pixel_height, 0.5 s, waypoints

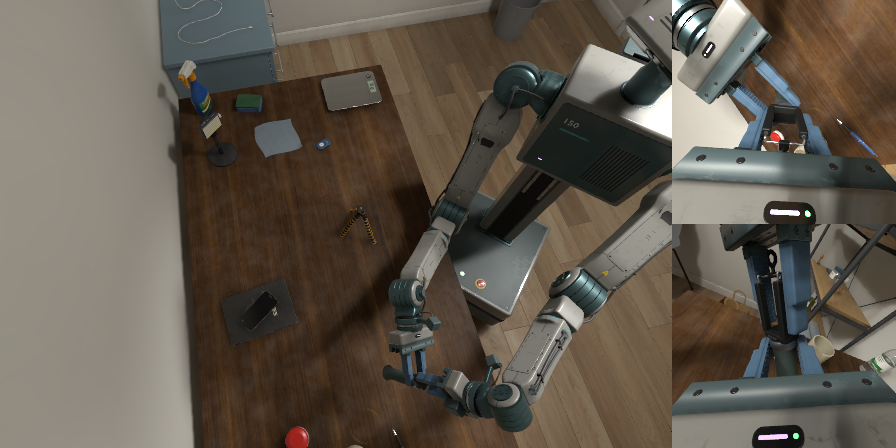R 190 1054 60, 10 35 -93, -81 -51 -28, 32. L 212 1028 46, -59 77 24, 59 62 -52, 42. Camera 1264, -1 91 41, 100 1 0

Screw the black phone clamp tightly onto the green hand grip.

R415377211500500500468 L427383237500500500520
